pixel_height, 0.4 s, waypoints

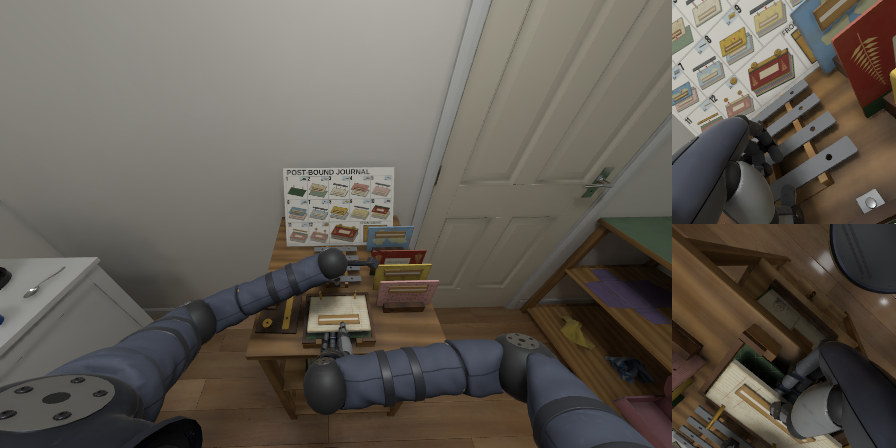R 19 572 276, 2 27 96, 15 95 -27, 0, tips 15 38 124, 21 52 125, 4 51 124, -13 49 121, -28 49 109. L 3 587 461, 0 100 5, 2 5 -100, 15, tips 17 -25 106, 17 -68 108, 6 -43 74, -10 -40 66, -21 -39 59. Base. Camera 631, 0 63 78, 100 0 0

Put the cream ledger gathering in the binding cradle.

R342329061500500500501t500498500i500502500m500503500r500503500l500503500 L336276035500500500501t500500500i500500500m500500500r500500499l500500500 B500500500
